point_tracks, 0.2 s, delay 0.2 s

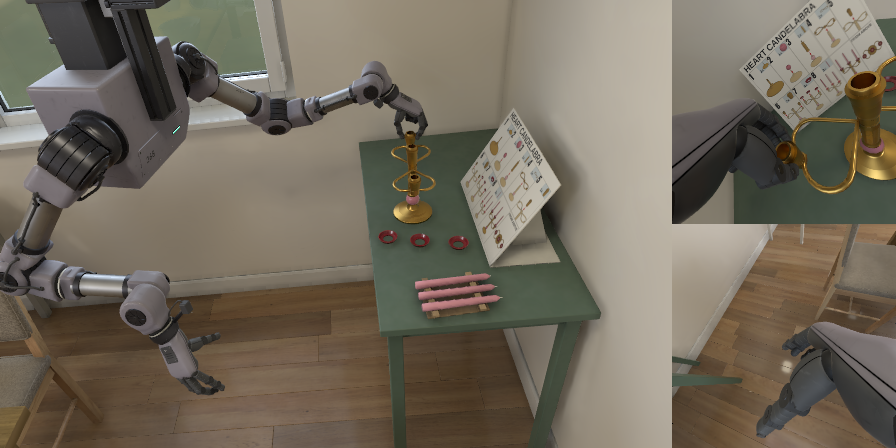R -277 319 1198, 55 27 79, 10 92 -38, 96, tips 15 -12 123, 26 105 124, 5 106 125, -16 106 122, -40 102 103. L 234 -281 1635, 10 77 63, -99 4 11, 30, tips 15 -24 124, 22 -68 126, 5 -68 125, -12 -41 58, -27 -39 52. Base. Camera 1033, -10 -78 -62
0: (173.8, 357.6, 1.103)
1: (215.0, 335.7, 1.220)
2: (215.6, 386.9, 1.175)
3: (0.015, -0.012, 0.123)
4: (0.026, 0.105, 0.124)
5: (0.005, 0.106, 0.125)
6: (-0.016, 0.106, 0.122)
7: (-0.040, 0.102, 0.103)
10: (408.9, 98.9, 1.559)
11: (401.3, 134.3, 1.638)
12: (417.2, 133.4, 1.633)
13: (0.015, -0.024, 0.124)
14: (0.022, -0.068, 0.126)
15: (0.005, -0.068, 0.125)
16: (-0.012, -0.041, 0.058)
17: (-0.027, -0.039, 0.052)
base: (0.000, 0.000, 0.000)

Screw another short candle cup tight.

0: (173.9, 357.5, 1.103)
1: (215.1, 335.8, 1.220)
2: (215.7, 387.0, 1.175)
10: (408.9, 98.7, 1.561)
11: (405.0, 132.1, 1.647)
12: (413.4, 135.5, 1.625)
13: (0.016, -0.035, 0.122)
14: (0.021, -0.060, 0.124)
15: (0.005, -0.064, 0.124)
16: (-0.011, -0.041, 0.057)
17: (-0.027, -0.040, 0.051)
